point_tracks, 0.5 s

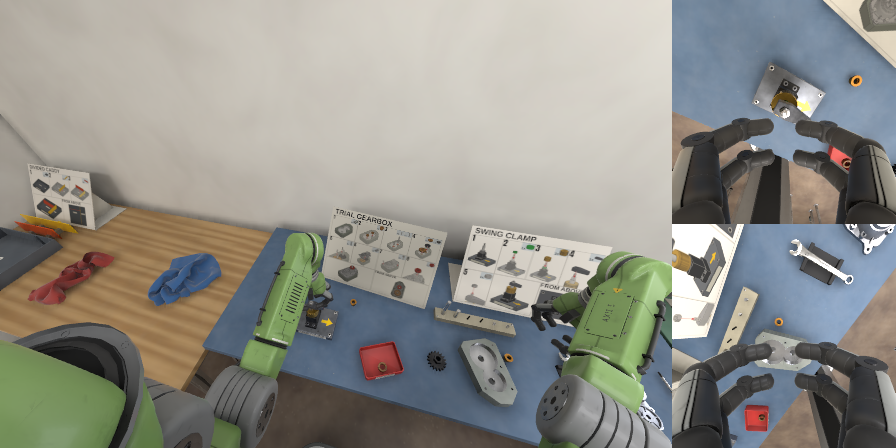R 553 283 614, -1 74 67, 27 65 -71, 22, tips 18 -19 131, 18 19 130, -18 19 130, -18 -19 131. L -76 246 743, 0 74 67, 98 -14 15, 21, tips 18 18 130, 18 -18 131, -18 -18 130, -18 18 130. Base. Camera 842, 0 -74 -67
0: (583.5, 310.3, 0.534)
1: (543.4, 325.8, 0.629)
2: (558.3, 341.8, 0.599)
3: (0.018, -0.019, 0.131)
4: (0.018, 0.019, 0.130)
5: (-0.018, 0.019, 0.130)
6: (-0.018, -0.019, 0.131)
10: (307.4, 280.2, 0.662)
11: (316.9, 301.3, 0.746)
12: (303.9, 303.8, 0.740)
13: (0.018, 0.018, 0.130)
14: (0.018, -0.018, 0.131)
15: (-0.018, -0.018, 0.130)
16: (-0.018, 0.018, 0.130)
base: (0.000, 0.000, 0.000)

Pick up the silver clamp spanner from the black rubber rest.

0: (581.5, 328.9, 0.582)
1: (542.4, 344.6, 0.669)
2: (560.4, 351.4, 0.656)
3: (0.018, -0.020, 0.131)
6: (-0.018, -0.019, 0.130)
10: (307.7, 280.1, 0.662)
11: (317.1, 301.2, 0.746)
12: (304.2, 303.8, 0.740)
16: (-0.018, 0.017, 0.130)
